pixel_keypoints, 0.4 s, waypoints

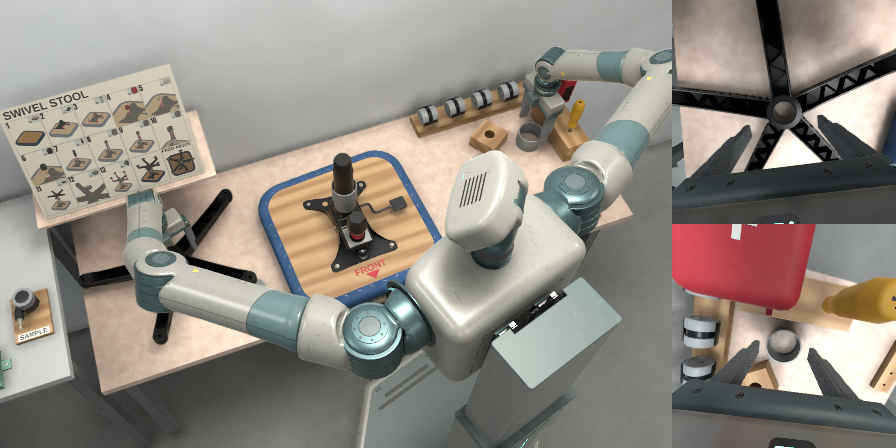R 566 -281 2095, 4 49 87, 41 79 -46, 90. L -433 88 1918, 4 49 87, 81 -52 26, 122. Base. Camera 1784, -4 -49 -87

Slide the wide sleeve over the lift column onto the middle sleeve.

R700323513683341512702382512 L324515500358527500312570500 B500500500
